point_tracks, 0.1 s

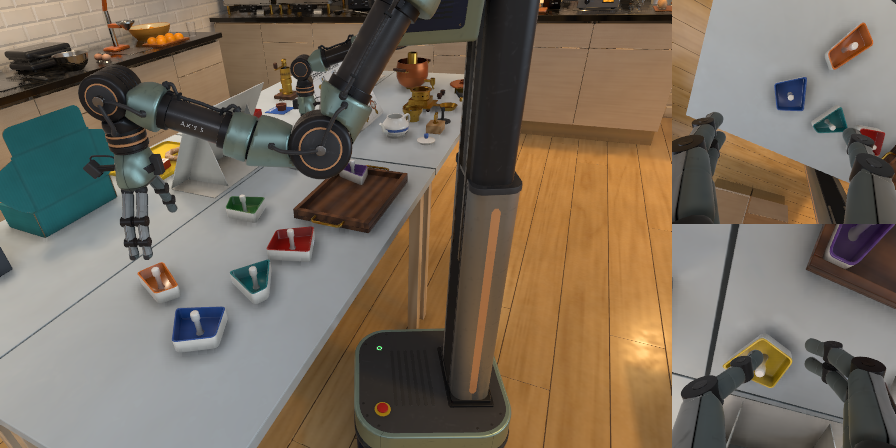R -89 -302 1569, 7 85 51, -5 52 -85, 45, tips 0 -32 145, 12 31 146, -12 31 146. L -315 4 794, 7 85 53, 4 -53 85, 126, tips 0 75 145, 12 -74 147, -12 -74 147. Base. Camera 686, -7 -85 -53
0: (305.6, 101.6, 1.507)
1: (310.2, 132.7, 1.596)
2: (308.3, 139.4, 1.541)
3: (0.000, -0.032, 0.145)
4: (0.012, 0.031, 0.146)
5: (-0.012, 0.031, 0.146)
10: (134.9, 162.6, 0.731)
11: (170.3, 204.6, 0.856)
12: (138.9, 249.4, 0.733)
13: (0.000, 0.075, 0.145)
14: (0.012, -0.074, 0.147)
15: (-0.012, -0.074, 0.147)
base: (0.000, 0.000, 0.000)

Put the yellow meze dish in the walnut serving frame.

0: (294.7, 100.3, 1.537)
1: (300.8, 130.5, 1.628)
2: (296.6, 137.3, 1.573)
3: (0.000, -0.031, 0.145)
10: (134.9, 162.9, 0.731)
11: (170.3, 204.8, 0.856)
12: (138.9, 249.7, 0.732)
